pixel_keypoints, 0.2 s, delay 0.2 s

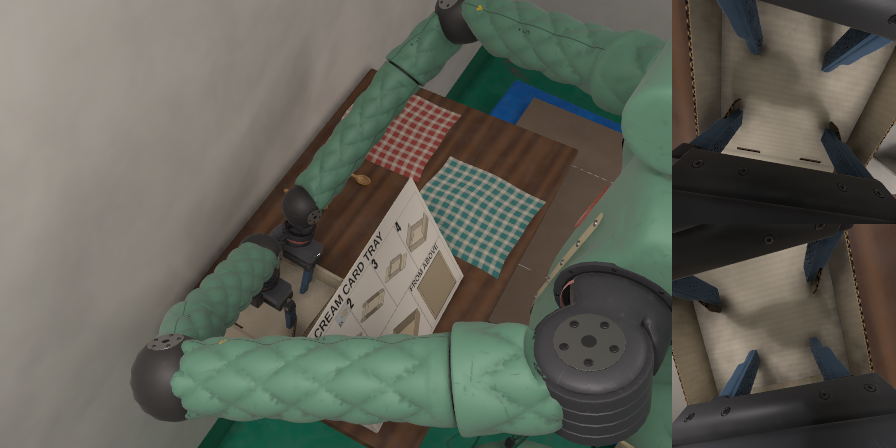R -104 123 1791, -17 77 62, -83 -45 34, 70. L -147 183 1737, 1 59 81, 82 46 -34, 110. Base. Camera 1534, -1 -59 -81

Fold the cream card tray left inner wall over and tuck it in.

R461523503469597504438568503 L432585497463652496412606498 B500500500
